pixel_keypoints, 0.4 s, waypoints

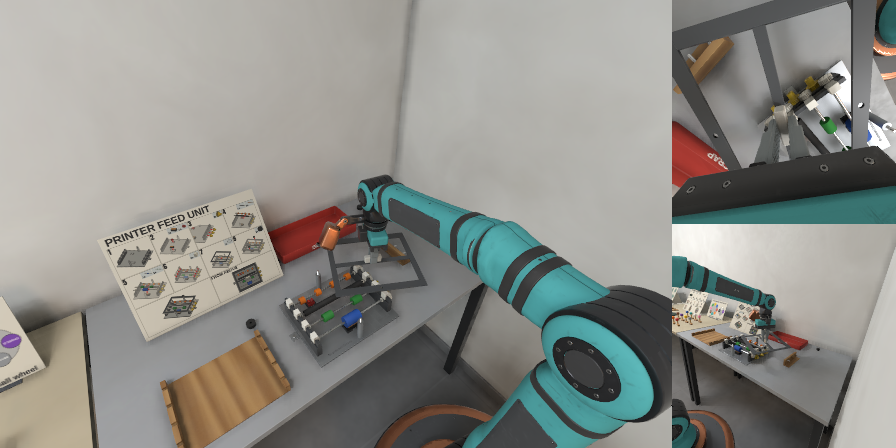R 109 98 961, 2 79 62, 15 61 -78, 13. Camera 793, -1 -79 -61

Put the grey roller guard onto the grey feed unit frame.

R507530428505575427509582439
